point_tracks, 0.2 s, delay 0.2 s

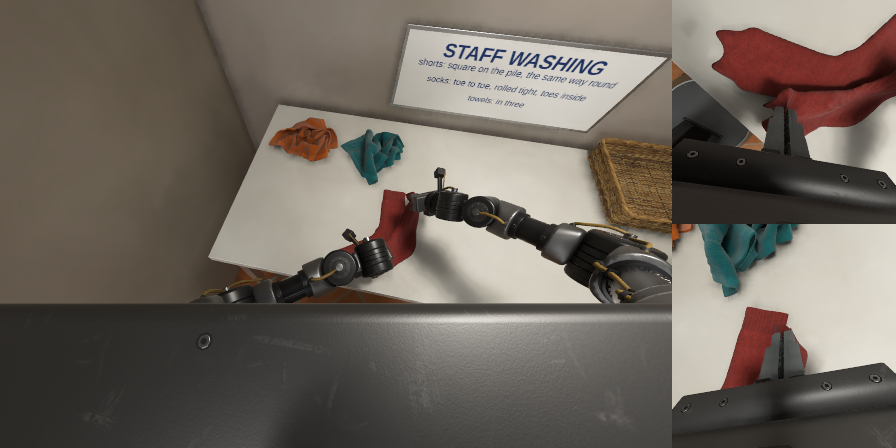R 271 -92 877, -16 -22 96, 97 -21 11, 3. L 95 116 772, 6 20 98, 88 -46 4, 3. Base. Head 0 63. Camera 818, 0 -45 -89
0: (432.9, 200.7, 0.762)
1: (411.3, 196.6, 0.876)
2: (417.6, 195.3, 0.879)
10: (369.6, 259.2, 0.655)
11: (370.3, 259.8, 0.772)
12: (363.4, 263.5, 0.772)
base: (0.000, 0.000, 0.000)
head: (0.000, 1.099)

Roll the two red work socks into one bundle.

0: (420.9, 199.0, 0.790)
1: (401.9, 195.2, 0.905)
2: (407.2, 194.1, 0.907)
10: (361.6, 254.4, 0.684)
11: (361.1, 255.6, 0.803)
12: (353.7, 259.3, 0.800)
head: (-0.002, 1.098)
